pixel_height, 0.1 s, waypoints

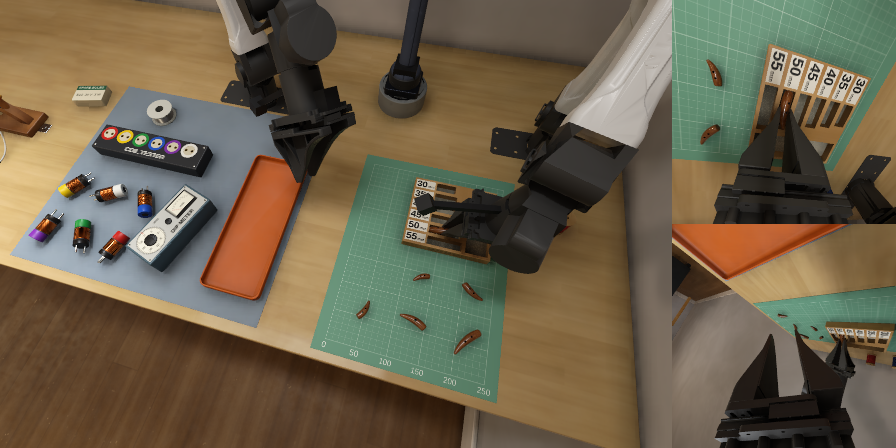R -71 465 312, 21 71 -67, 60 45 66, 28. L 167 556 248, -19 97 15, 20 -11 97, 11. Camera 588, -4 90 43, 100 5 0

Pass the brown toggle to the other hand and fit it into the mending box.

R304171123500500500500 L447228032500500500506
